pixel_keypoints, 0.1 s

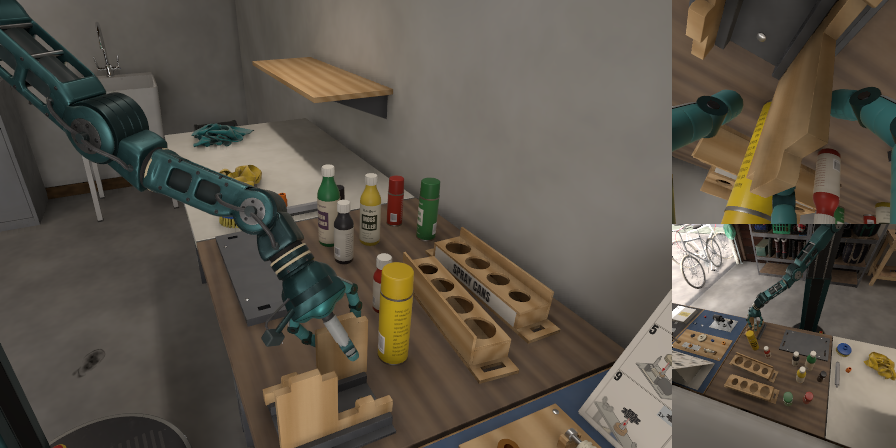R 8 180 731, 39 73 57, -39 -43 81, 64, tips 0 -40 152, 35 20 153, -35 20 153. Base. Camera 619, -1 -88 -47

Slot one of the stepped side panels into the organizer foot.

R473593500515692497493641502t500499500i500500500m500500500
